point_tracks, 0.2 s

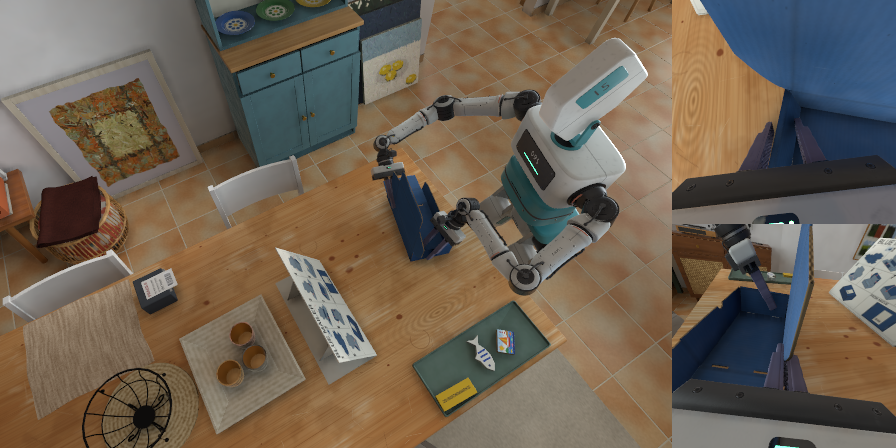R 241 -78 1622, 21 98 -4, -97 20 -12, 3. L 348 108 1536, -42 65 63, -53 -74 41, 39. Base. Camera 1429, -1 -50 -86
0: (387.7, 175.4, 1.626)
1: (396.7, 203.4, 1.623)
2: (391.3, 204.5, 1.620)
10: (443.4, 231.1, 1.460)
11: (420.3, 245.0, 1.548)
12: (429.8, 256.8, 1.524)
base: (0.000, 0.000, 0.000)

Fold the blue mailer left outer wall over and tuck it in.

0: (388.7, 177.7, 1.627)
1: (398.1, 205.5, 1.625)
2: (393.5, 206.6, 1.623)
10: (443.5, 236.0, 1.478)
11: (417.8, 250.4, 1.546)
12: (421.5, 256.9, 1.532)
